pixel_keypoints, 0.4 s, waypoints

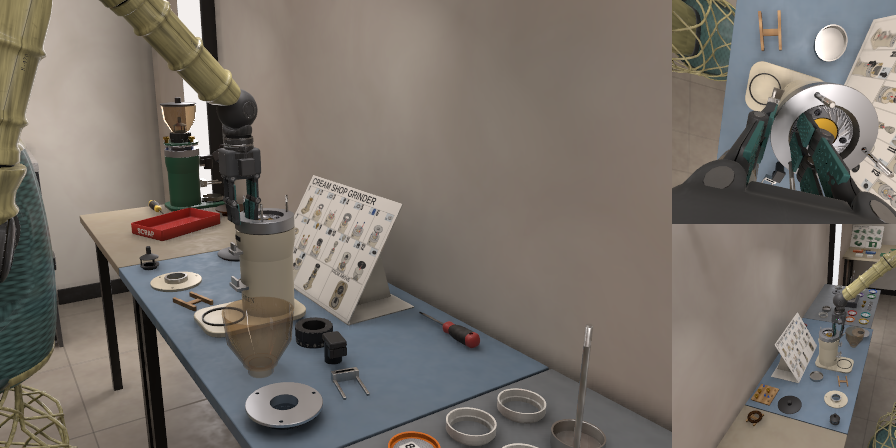R -209 -23 1363, 1 96 27, 86 -14 48, 29. Base. Camera 594, -1 -96 -27

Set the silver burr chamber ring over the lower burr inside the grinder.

R404404500394486498419481502 B500500500
